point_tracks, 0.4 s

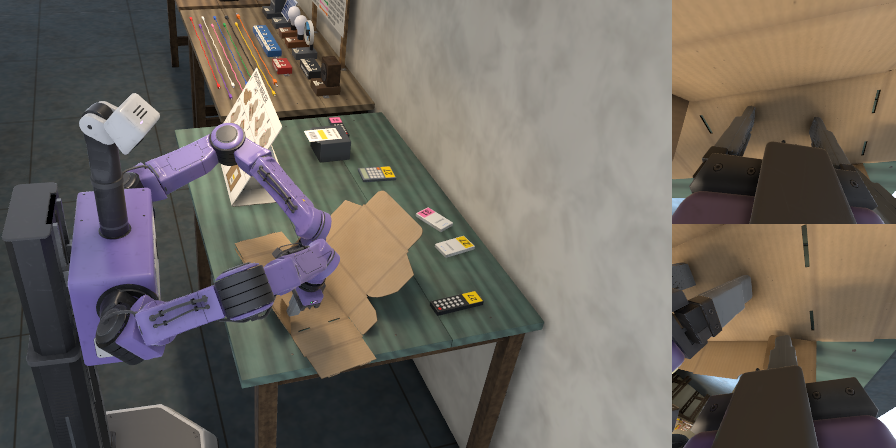R -104 213 1708, -32 64 70, 39 76 -51, 0. L -69 169 1823, -6 81 59, 14 59 -79, 80. Base. Camera 1229, 7 -81 -59
0: (306.9, 281.1, 1.624)
1: (291.3, 305.8, 1.713)
2: (294.3, 312.5, 1.703)
10: (310.8, 251.6, 1.752)
11: (311.1, 300.0, 1.784)
12: (306.8, 274.8, 1.863)
base: (0.000, 0.000, 0.000)

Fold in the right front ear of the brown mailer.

0: (309.9, 282.1, 1.621)
1: (294.0, 306.6, 1.710)
2: (296.9, 313.5, 1.700)
10: (310.7, 255.2, 1.761)
11: (310.6, 303.4, 1.792)
12: (306.3, 278.0, 1.872)
